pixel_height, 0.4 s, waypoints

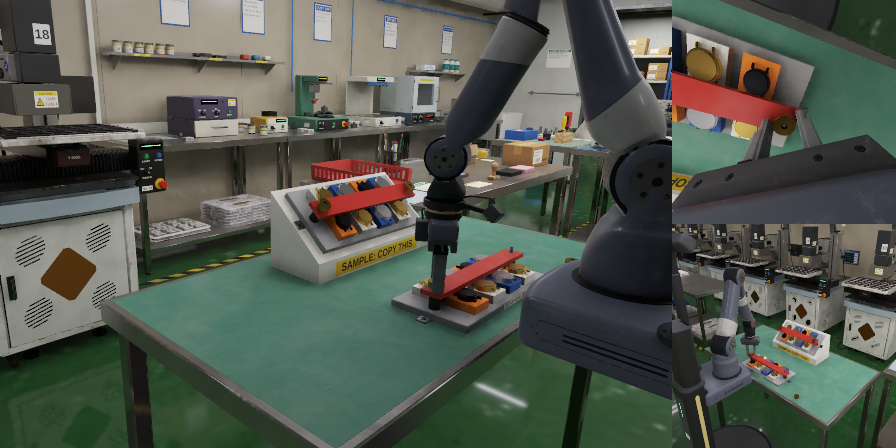R 189 339 860, 0 100 0, -14 0 -99, 36. Base. Camera 404, 1 27 96, 100 -3 0

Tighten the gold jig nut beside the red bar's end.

R436281065500477500500 B500500500
